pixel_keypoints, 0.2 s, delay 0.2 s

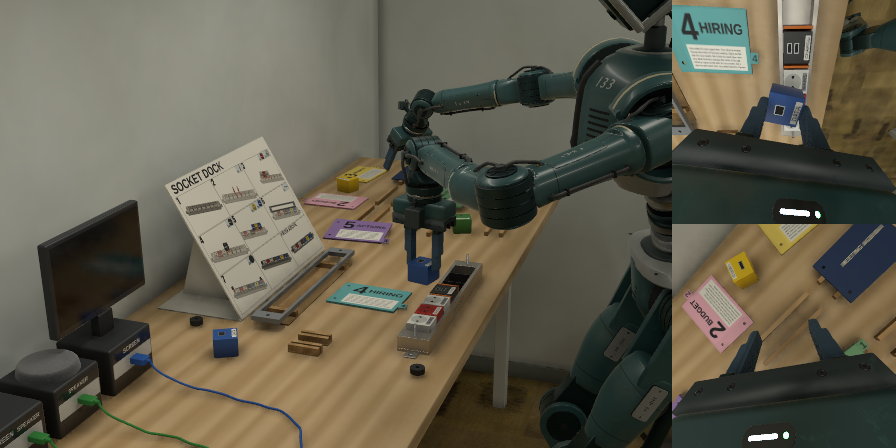R 170 -167 2521, -27 68 68, 82 -21 53, 66. L 165 69 1745, 2 95 32, 81 17 -56, 43. Base. Camera 757, -2 -95 -32

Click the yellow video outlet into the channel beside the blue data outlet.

R575358500 L587463500599557502574549498 B487432547
